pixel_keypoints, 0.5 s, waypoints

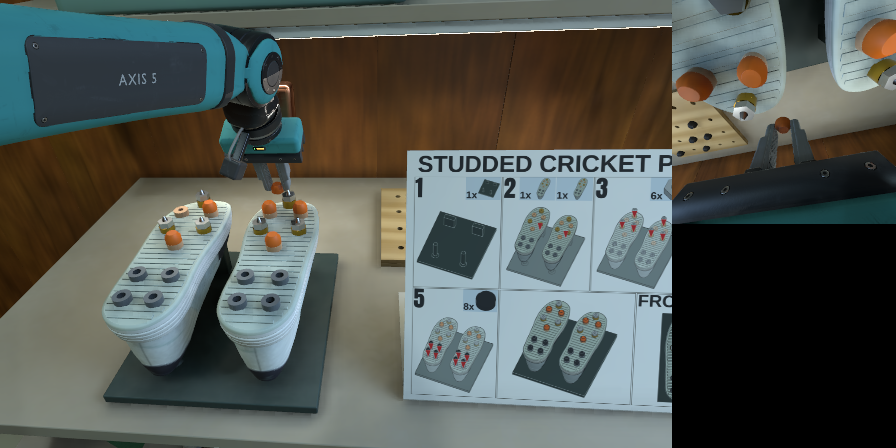R -96 -68 702, 8 53 84, -99 -1 10, 19. Base. Camera 478, -5 -83 -55

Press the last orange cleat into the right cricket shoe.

R332342378374433396356433395 B500500500
